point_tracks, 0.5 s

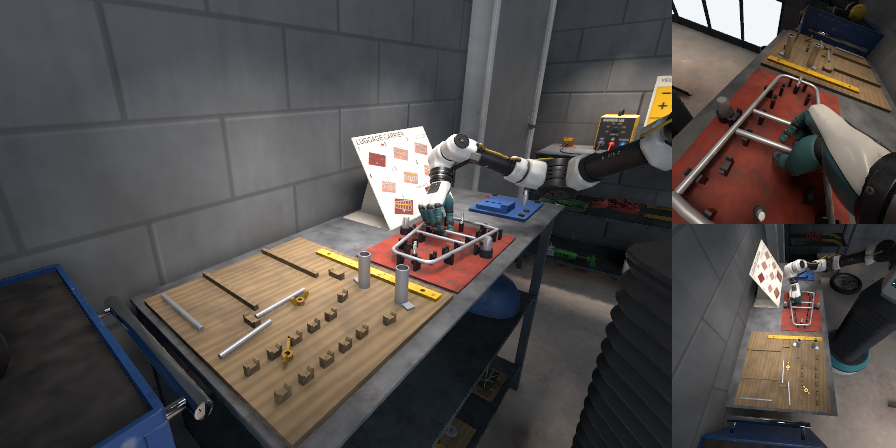R 302 19 938, 28 96 8, -71 27 -65, 7, tips 15 30 125, 15 63 126, 6 42 71, -10 41 63, -22 40 56. Base. Camera 393, -2 -93 -36
0: (434.6, 187.4, 0.928)
1: (448.3, 228.5, 0.947)
2: (443.3, 231.3, 0.929)
3: (0.015, 0.030, 0.125)
4: (0.015, 0.063, 0.126)
5: (0.006, 0.042, 0.071)
6: (-0.010, 0.041, 0.063)
7: (-0.022, 0.040, 0.056)
base: (0.000, 0.000, 0.000)

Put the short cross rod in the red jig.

0: (434.2, 179.0, 0.922)
1: (448.0, 220.6, 0.941)
2: (442.9, 223.2, 0.924)
3: (0.015, 0.031, 0.125)
5: (0.006, 0.043, 0.073)
6: (-0.010, 0.040, 0.065)
7: (-0.022, 0.040, 0.060)
